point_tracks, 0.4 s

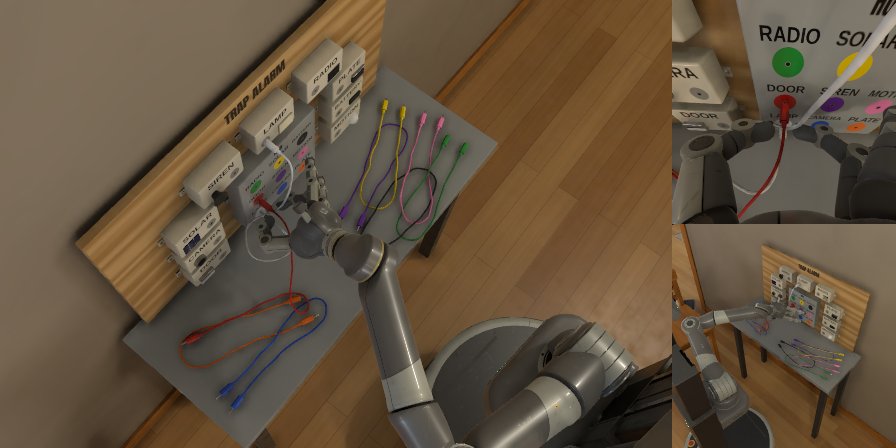R -130 -26 1456, -70 -34 62, 63 -71 31, 21, tips 0 -23 157, 30 125 157, 0 21 160, -30 125 157. Base. Camera 1490, 3 -38 -92
0: (311.8, 230.9, 1.381)
1: (265.9, 217.7, 1.449)
2: (278.8, 203.8, 1.462)
3: (0.000, -0.023, 0.157)
4: (0.030, 0.125, 0.157)
5: (0.000, 0.021, 0.160)
6: (-0.030, 0.125, 0.157)
base: (0.000, 0.000, 0.000)

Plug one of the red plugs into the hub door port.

0: (314.1, 235.1, 1.392)
1: (266.8, 218.9, 1.453)
2: (279.6, 205.1, 1.466)
3: (0.000, -0.023, 0.158)
4: (0.030, 0.124, 0.157)
5: (0.000, 0.022, 0.160)
